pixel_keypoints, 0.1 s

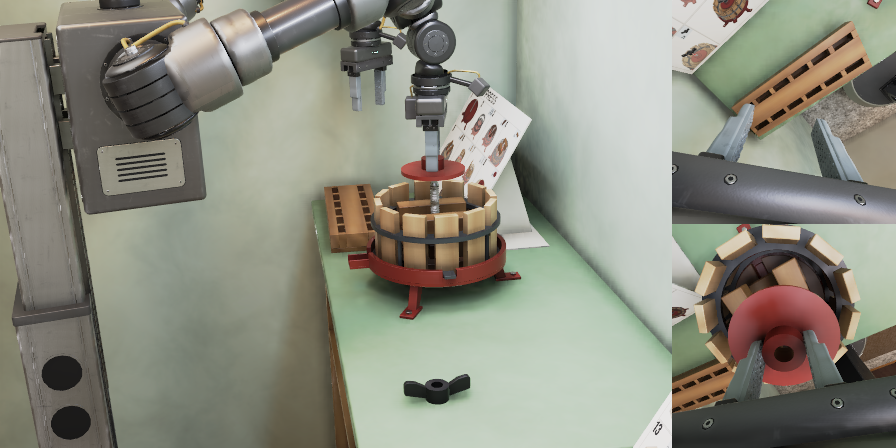R 170 -111 1572, 5 94 34, -16 34 -93, 40. L 69 -259 1907, 6 94 34, -71 27 -65, 60. Base. Camera 676, -6 -94 -34

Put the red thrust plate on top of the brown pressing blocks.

R595309506597404503595416509 L529232499518322499544312499 B500500500
